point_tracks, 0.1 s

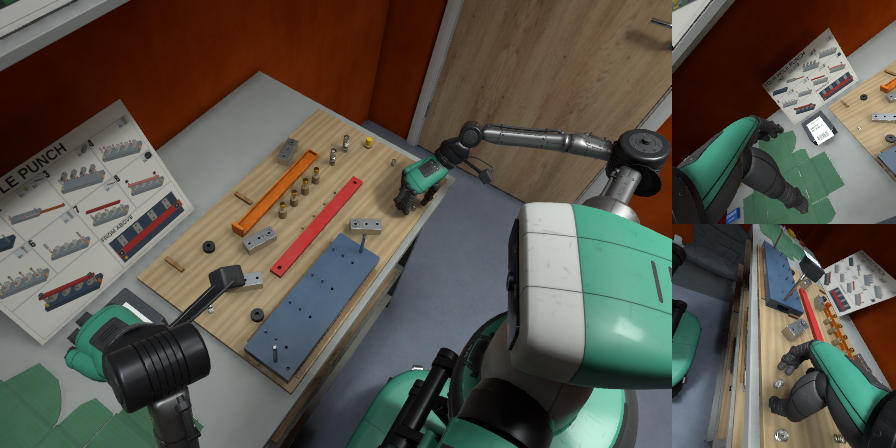R 195 -47 1188, -10 56 82, -90 31 -32, 41, tips 15 19 124, 24 75 125, 6 75 125, -10 40 66, -21 39 59. L -238 160 584, -8 55 83, 83 50 -25, 96, tips 15 12 123, 21 -106 124, 4 -106 125, -13 -107 122, -28 -104 102. Base. Camera 1813, 8 -55 -83
0: (425.9, 172.6, 1.090)
1: (424.0, 200.3, 1.198)
2: (403.2, 207.6, 1.179)
3: (0.015, 0.019, 0.124)
4: (0.024, 0.075, 0.125)
5: (0.006, 0.075, 0.125)
6: (-0.010, 0.040, 0.066)
7: (-0.021, 0.039, 0.059)
10: (109.7, 315.8, 0.485)
11: (175.1, 382.5, 0.570)
12: (106.0, 328.0, 0.599)
13: (0.015, 0.012, 0.123)
14: (0.021, -0.106, 0.124)
15: (0.004, -0.106, 0.125)
16: (-0.013, -0.107, 0.122)
17: (-0.028, -0.104, 0.102)
base: (0.000, 0.000, 0.000)

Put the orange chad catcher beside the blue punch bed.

0: (426.6, 170.6, 1.084)
1: (424.6, 198.5, 1.192)
2: (403.8, 205.9, 1.173)
6: (-0.010, 0.040, 0.065)
10: (109.6, 315.9, 0.485)
11: (175.0, 382.6, 0.570)
12: (105.9, 328.1, 0.599)
